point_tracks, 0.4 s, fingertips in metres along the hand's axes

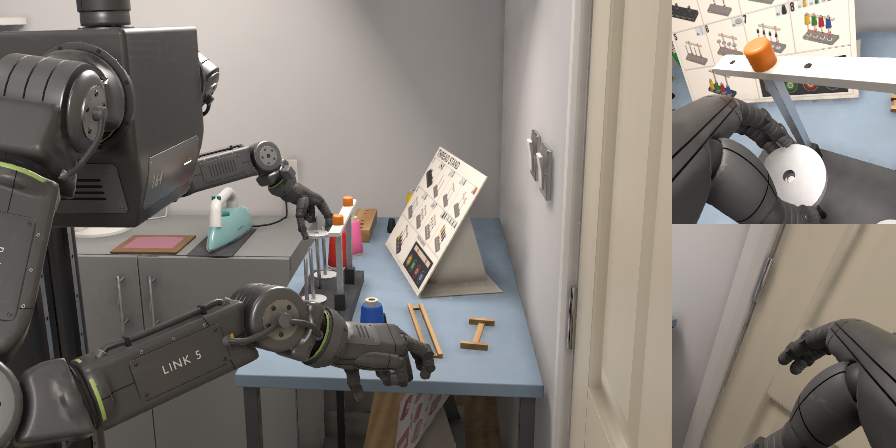R 65 186 920, 29 75 60, 93 -36 0, 68, tips 12 -1 105, 20 80 105, 5 80 105, -8 34 55, -18 33 50. L -42 18 1665, 21 98 -1, -74 15 -65, 49, tips 12 -8 104, 20 -68 105, 5 -71 105, -8 -36 47, -18 -35 43. Base. Camera 1449, -3 -97 -25
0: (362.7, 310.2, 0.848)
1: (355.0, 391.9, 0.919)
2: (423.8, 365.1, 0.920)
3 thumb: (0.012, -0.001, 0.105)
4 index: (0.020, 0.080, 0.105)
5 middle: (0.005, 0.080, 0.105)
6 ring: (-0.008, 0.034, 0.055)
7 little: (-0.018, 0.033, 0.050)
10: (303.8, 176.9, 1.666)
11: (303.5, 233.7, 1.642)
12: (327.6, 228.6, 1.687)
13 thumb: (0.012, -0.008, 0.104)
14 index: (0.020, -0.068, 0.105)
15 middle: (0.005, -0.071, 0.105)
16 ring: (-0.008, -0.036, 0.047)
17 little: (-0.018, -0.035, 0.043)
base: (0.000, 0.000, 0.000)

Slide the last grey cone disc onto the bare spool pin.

0: (362.6, 310.2, 0.848)
1: (354.8, 391.8, 0.919)
2: (423.7, 365.0, 0.920)
5 middle: (0.005, 0.081, 0.105)
7 little: (-0.017, 0.033, 0.050)
10: (303.9, 180.7, 1.669)
11: (306.1, 236.9, 1.650)
12: (325.1, 232.8, 1.685)
13 thumb: (0.013, -0.017, 0.104)
14 index: (0.019, -0.064, 0.105)
15 middle: (0.005, -0.067, 0.105)
16 ring: (-0.008, -0.035, 0.047)
17 little: (-0.018, -0.035, 0.042)
